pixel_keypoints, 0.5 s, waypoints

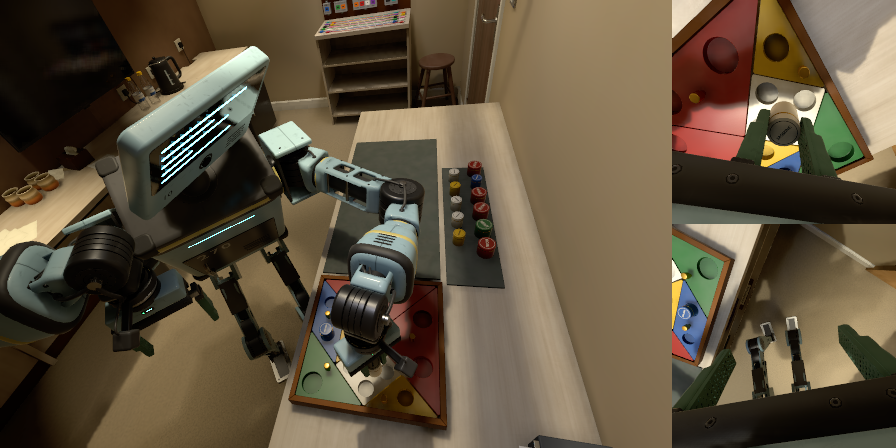R -278 191 583, 17 69 70, -86 45 -23, 110. L 73 276 642, 18 69 71, -83 48 -26, 31. Base. Camera 767, -17 -69 -70

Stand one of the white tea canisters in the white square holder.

R306604500 L519698532518743529535724525 B500500500
